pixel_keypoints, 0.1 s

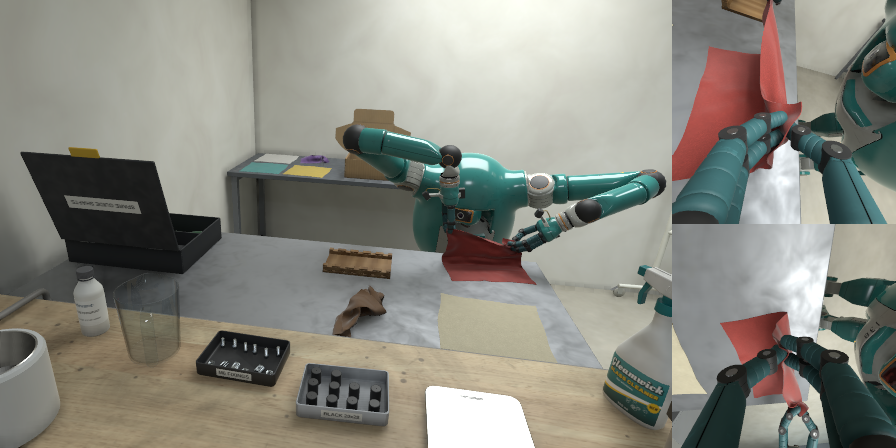R 365 13 1384, 11 91 40, 12 -41 90, 0, tips 0 -5 146, 12 4 148, -12 7 148. L 580 66 1410, -77 45 45, 16 -56 82, 0, tips 0 5 146, 12 -5 147, -12 -5 147. Base. Camera 621, 3 -93 -36

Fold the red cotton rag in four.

R613457490613511493613507493t500510496i500492497m500493497 L713506496676528498677534498t500493497i500506497m500507497 B500500500
